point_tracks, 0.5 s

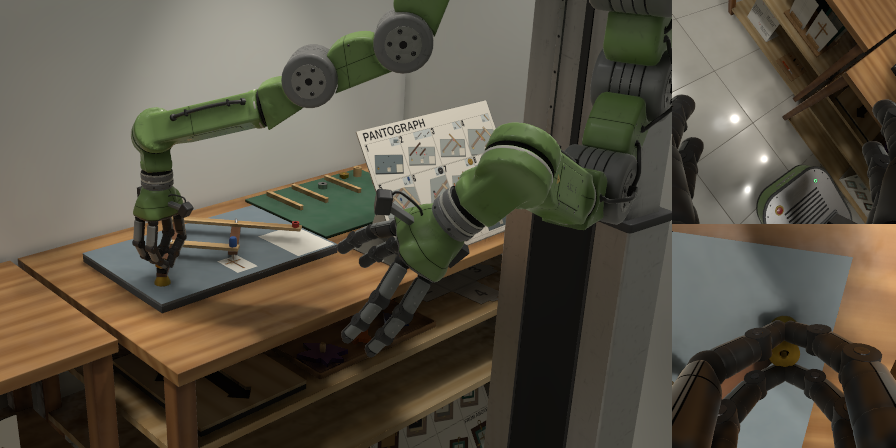R -334 67 1774, -2 93 38, -63 28 -72, 0, tips 19 -4 146, 18 6 146, -18 5 146, -18 -4 146. L 29 84 1116, -67 58 47, -3 -65 76, 126, tips 18 74 147, 18 -74 147, -18 -74 147, -18 74 147. Base. Camera 809, 2 -93 -38
0: (157.3, 199.2, 1.729)
1: (164.4, 256.3, 1.781)
2: (156.4, 259.5, 1.767)
3: (0.019, -0.004, 0.146)
4: (0.018, 0.006, 0.146)
5: (-0.018, 0.005, 0.146)
6: (-0.018, -0.004, 0.146)
10: (430.1, 235.4, 1.060)
11: (356.2, 252.0, 1.172)
12: (362.1, 337.6, 1.061)
13: (0.018, 0.074, 0.147)
14: (0.018, -0.074, 0.147)
15: (-0.018, -0.074, 0.147)
16: (-0.018, 0.074, 0.147)
base: (0.000, 0.000, 0.000)

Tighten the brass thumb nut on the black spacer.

0: (157.2, 199.3, 1.728)
1: (165.1, 258.5, 1.772)
2: (155.2, 257.4, 1.776)
3: (0.019, 0.021, 0.130)
4: (0.018, -0.029, 0.122)
5: (-0.018, -0.030, 0.122)
6: (-0.018, 0.030, 0.122)
10: (430.3, 235.4, 1.060)
11: (356.3, 252.0, 1.172)
12: (362.2, 337.7, 1.060)
